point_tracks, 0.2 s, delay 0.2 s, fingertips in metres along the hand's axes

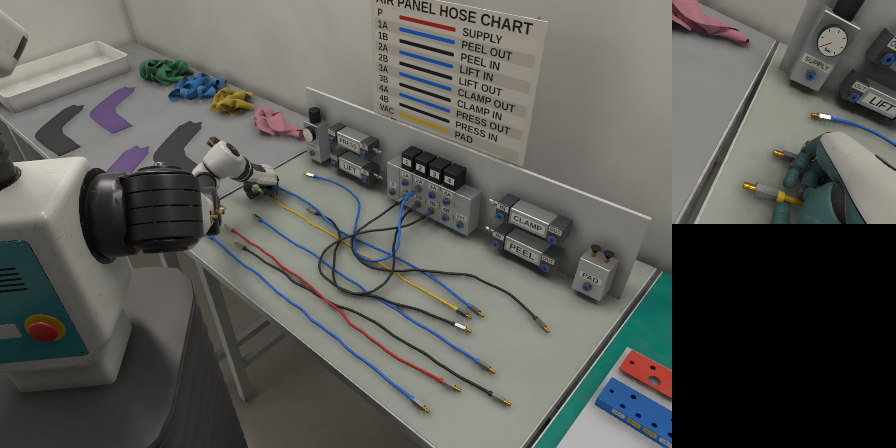R -208 -83 1494, -4 66 75, 82 -41 40, 6, tips 17 32 106, 18 63 107, 7 43 75, -10 40 66, -22 39 59. Base. Camera 854, -7 -77 -63
0: (258.7, 162.1, 1.404)
1: (257.3, 195.4, 1.489)
2: (265.5, 191.8, 1.499)
3 thumb: (0.017, 0.032, 0.106)
4 index: (0.018, 0.063, 0.107)
5 middle: (0.007, 0.043, 0.075)
6 ring: (-0.010, 0.040, 0.066)
7 little: (-0.022, 0.039, 0.059)
base: (0.000, 0.000, 0.000)

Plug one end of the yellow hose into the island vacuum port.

0: (258.9, 163.4, 1.405)
1: (258.4, 196.3, 1.491)
2: (264.8, 193.6, 1.500)
3 thumb: (0.018, 0.036, 0.106)
4 index: (0.018, 0.055, 0.108)
6 ring: (-0.010, 0.040, 0.065)
7 little: (-0.021, 0.039, 0.059)
